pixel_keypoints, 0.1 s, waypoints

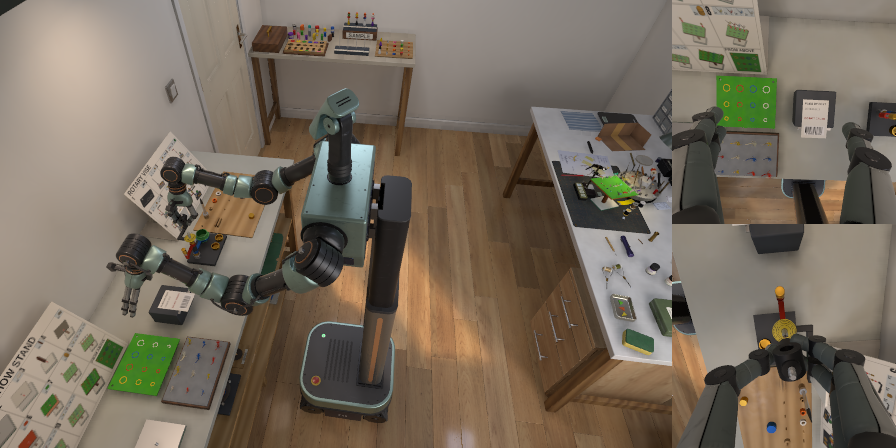R -574 -10 1542, -7 75 66, -98 -16 9, 10, tips 0 -12 144, 12 15 146, -12 15 146. L -617 212 1273, -29 60 74, 14 -74 65, 126, tips 0 75 145, 12 -74 147, -12 -74 147. Base. Camera 1384, 0 -66 -75

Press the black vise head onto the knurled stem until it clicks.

R344465508352503508348501508t500526486i500476488m500476488 L301570500315571500294630500 B500501499
